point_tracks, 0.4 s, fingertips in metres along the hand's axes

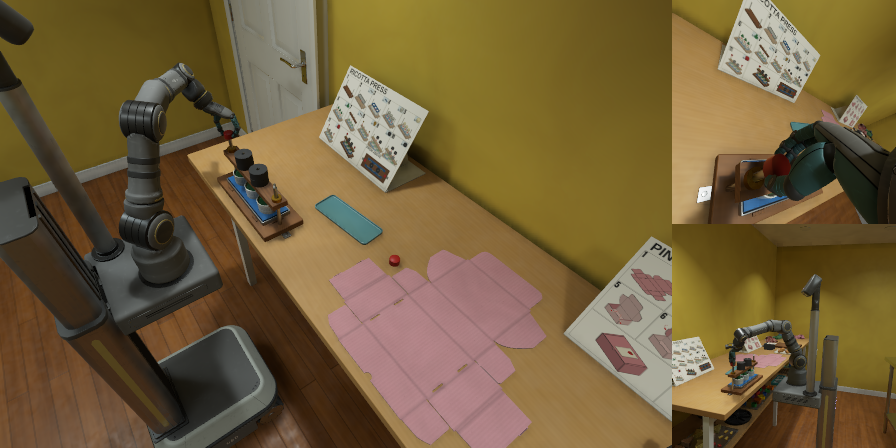R -353 -299 1309, 0 71 71, 99 11 -11, 24, tips 13 21 104, 20 57 105, 5 58 105. Base. Camera 1780, 0 -71 -71
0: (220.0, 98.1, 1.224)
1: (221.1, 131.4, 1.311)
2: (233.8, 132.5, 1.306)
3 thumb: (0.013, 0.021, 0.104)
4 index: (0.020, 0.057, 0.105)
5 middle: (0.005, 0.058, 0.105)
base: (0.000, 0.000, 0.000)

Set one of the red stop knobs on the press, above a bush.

0: (219.9, 98.1, 1.224)
1: (224.7, 130.6, 1.315)
2: (230.2, 133.7, 1.302)
3 thumb: (0.015, 0.036, 0.100)
4 index: (0.019, 0.050, 0.103)
5 middle: (0.004, 0.052, 0.103)
